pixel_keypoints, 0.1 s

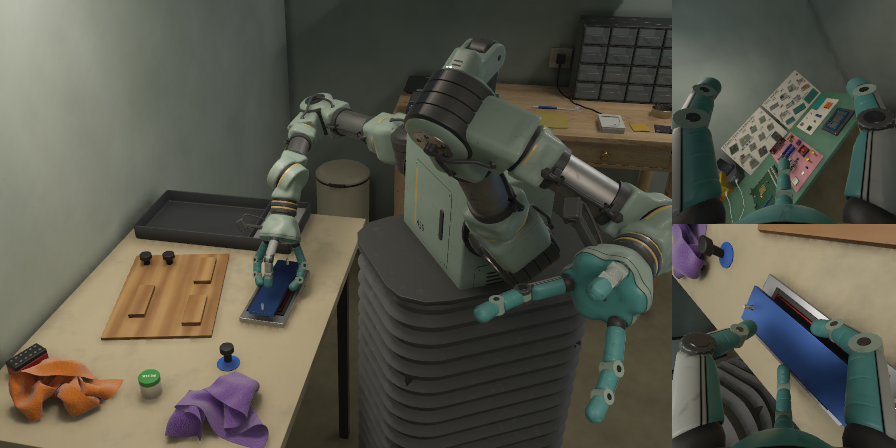R -137 128 1528, -13 99 -11, 18 13 97, 69, tips 0 -43 146, 37 21 147, -37 21 146. L 216 111 677, -69 43 -59, -71 -22 67, 142, tips 0 82 147, 71 -41 147, -71 -41 147. Base. Camera 915, -2 -87 -49

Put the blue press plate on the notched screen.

R445501498431579495443583501t500496500i504503500m496503500 L774581500 B500500500
